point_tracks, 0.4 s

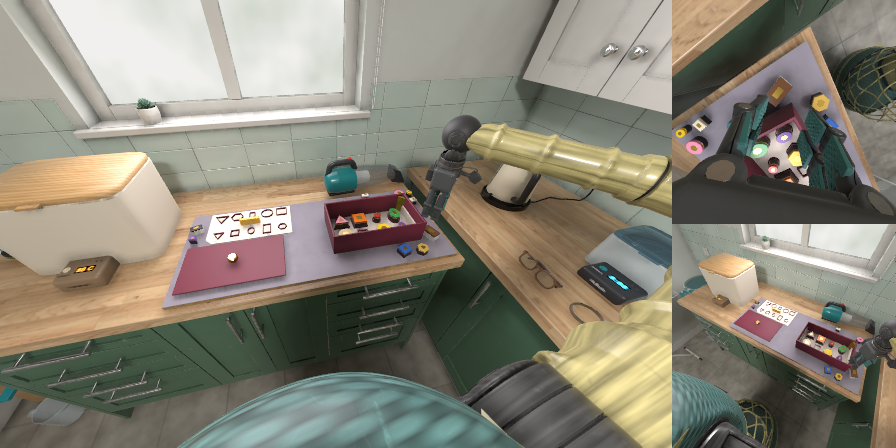R 306 -48 710, 0 74 67, -58 55 -60, 51. Base. Head -20 42. Camera 582, 0 -74 -67
0: (445.4, 173.6, 0.630)
1: (436.3, 202.0, 0.732)
2: (429.2, 213.5, 0.689)
base: (0.000, 0.000, 0.000)
head: (-0.354, 0.736)

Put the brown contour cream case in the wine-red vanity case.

0: (455.3, 179.5, 0.639)
1: (445.8, 207.3, 0.739)
2: (437.5, 218.1, 0.699)
